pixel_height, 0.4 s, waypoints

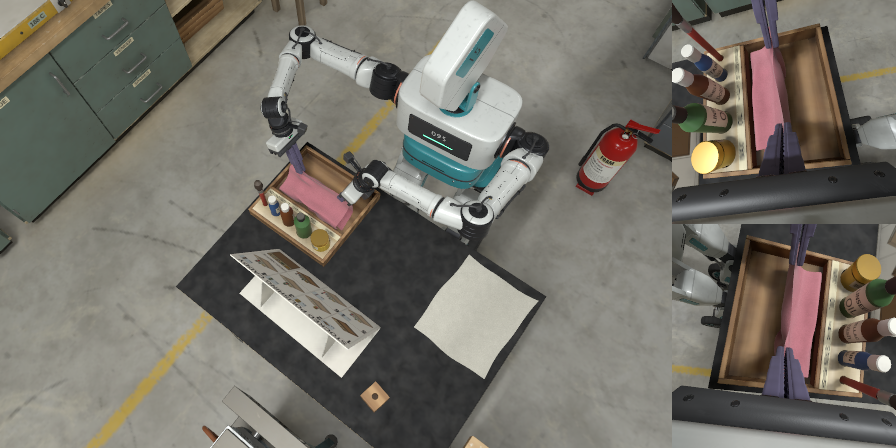R -196 1596 912, 21 94 -28, -61 -10 -79, 3. L -56 1595 806, -39 90 19, 61 10 79, 2. Base. Camera 1698, -4 91 41, 100 5 0

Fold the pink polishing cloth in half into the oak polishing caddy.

R310164052494500504503 L352191052495500504501 B500500500
